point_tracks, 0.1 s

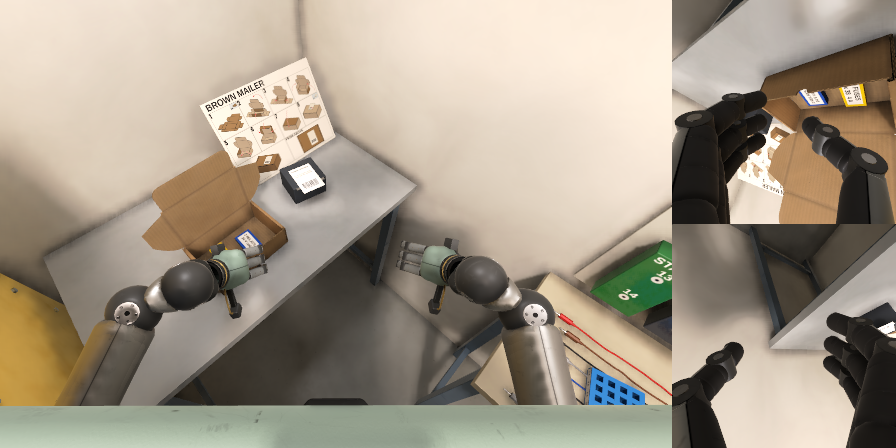R 207 81 719, -11 -4 99, -97 -20 -11, 76, tips 0 -48 145, 23 47 147, 0 46 147, -23 46 147. L -210 88 714, 11 -4 99, -97 22 12, 33, tips 0 27 145, 23 -24 146, 0 -24 146, -23 -25 147. Base. Head 0 54. Camera 1643, 0 -58 -81
0: (446.1, 266.3, 0.600)
1: (441.2, 261.1, 0.724)
2: (403.1, 253.4, 0.713)
3: (0.000, -0.048, 0.145)
4: (0.023, 0.047, 0.147)
5: (0.000, 0.046, 0.147)
6: (-0.023, 0.046, 0.147)
10: (221.3, 270.3, 0.595)
11: (235.5, 262.5, 0.717)
12: (256.3, 258.0, 0.711)
13: (0.000, 0.027, 0.145)
14: (0.023, -0.024, 0.146)
15: (0.000, -0.024, 0.146)
16: (-0.023, -0.025, 0.147)
base: (0.000, 0.000, 0.000)
head: (-0.002, 0.949)

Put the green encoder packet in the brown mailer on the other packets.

0: (446.1, 266.1, 0.600)
1: (441.3, 261.1, 0.725)
2: (403.1, 253.3, 0.714)
4: (0.023, 0.046, 0.147)
10: (221.4, 270.3, 0.595)
11: (235.5, 262.4, 0.717)
12: (256.5, 257.9, 0.711)
15: (0.000, -0.023, 0.146)
base: (-0.009, 0.006, -0.034)
head: (-0.004, 0.950)
